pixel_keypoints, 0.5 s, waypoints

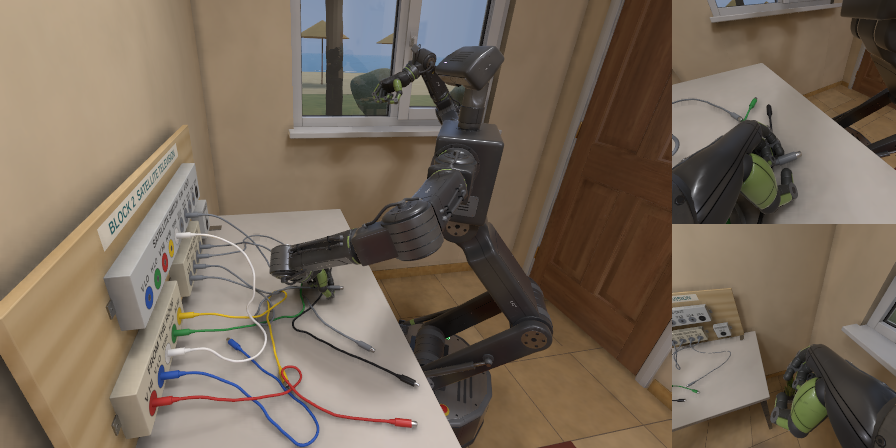R 180 -442 1256, -25 96 -10, -91 -20 36, 10, tips 17 29 106, 17 64 108, 6 43 74, -10 40 66, -22 39 60. L -8 180 912, 48 77 42, 4 46 -89, 10, tips 18 -29 106, 18 -65 108, 6 -43 75, -10 -40 66, -22 -39 60. Base. Camera 574, 3 -89 -45

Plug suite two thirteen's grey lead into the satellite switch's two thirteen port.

R555277500553322499542321502t500500500i500500500m500500499r500500500l500500500 L473552503496608499496595507i500500500m500500500r500500500l501500499 B500500500
